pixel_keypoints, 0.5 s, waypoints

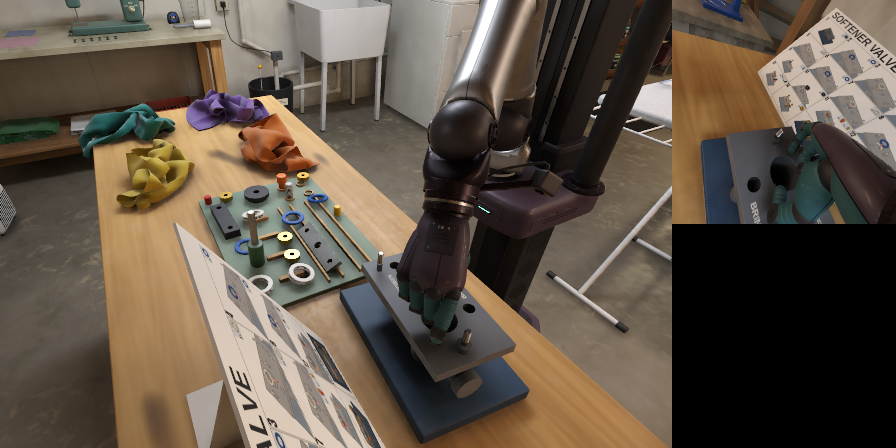R 134 124 515, 5 83 56, -38 53 -76, 28, tips 15 18 106, 16 78 107, 6 44 65, -10 41 58, -22 41 53. Base. Camera 492, 1 -80 -59

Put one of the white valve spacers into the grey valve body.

R578451525578556520568592513t501499500i500500500m500500506r500499504l501498503 B500500500
